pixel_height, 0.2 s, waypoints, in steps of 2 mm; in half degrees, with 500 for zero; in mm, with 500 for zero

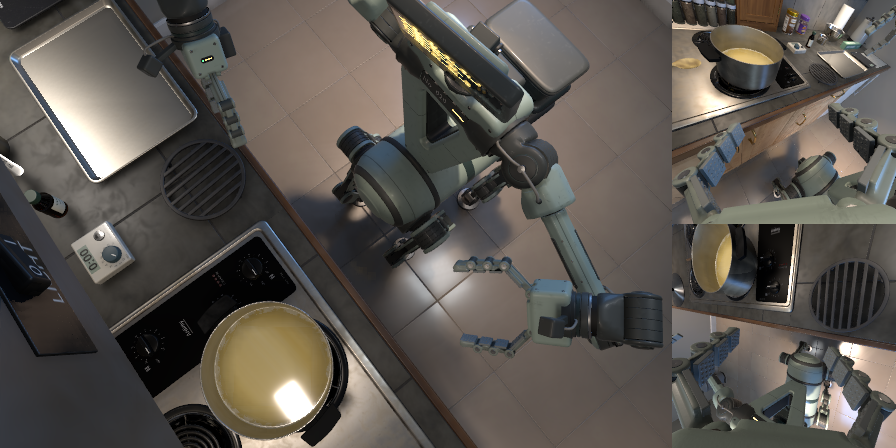R -178 729 344, 16 84 -52, -42 53 74, 116. L 195 755 52, -86 50 12, -15 -47 87, 116. Camera 1863, 0 97 23, 100 0 0

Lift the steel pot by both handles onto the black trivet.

R226147559484504494500 L447326549516495505500
